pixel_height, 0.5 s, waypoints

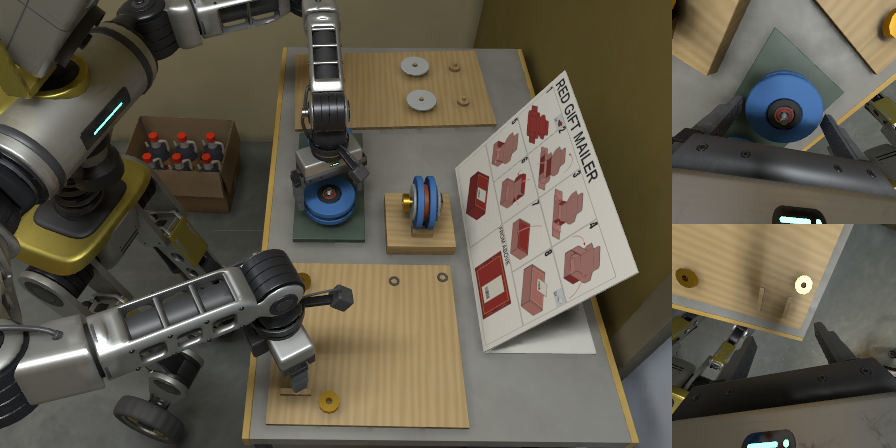R -72 767 332, 0 100 0, 49 0 -87, 81. L -11 840 698, 0 100 0, -91 0 -41, 110. Base. Camera 909, 0 80 60, 100 0 0

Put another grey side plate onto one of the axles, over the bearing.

R284356142 L329183091 B500500500
